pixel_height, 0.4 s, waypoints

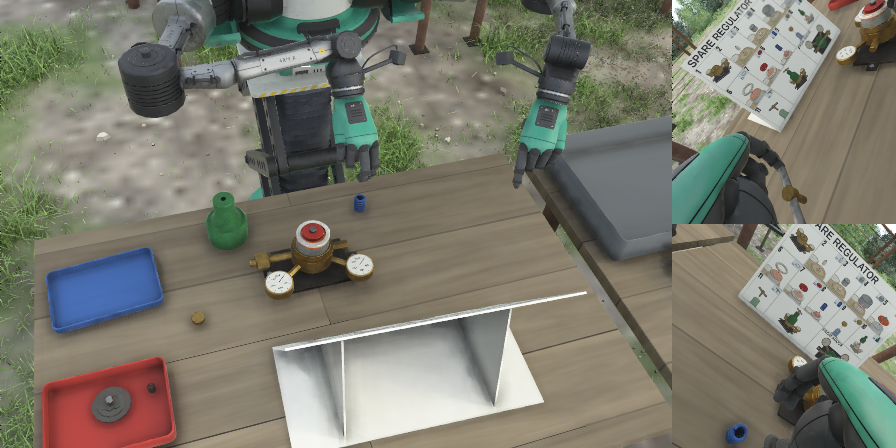R 80 849 863, 0 100 0, 28 0 -96, 33, tips 15 23 125, 24 71 126, 6 71 125, -10 41 66, -21 39 60. L 382 840 857, 0 100 1, 32 -1 95, 43, tips 15 -8 125, 15 -85 125, 6 -45 63, -10 -43 56, -22 -42 51. Base. Camera 982, 3 76 64, 100 -4 0

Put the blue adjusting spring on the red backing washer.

R359198031500499500501t500500500r500500499l500500500 L519167142500500500485t501487500i502512500m500500500r500500500l501501500 B500500500
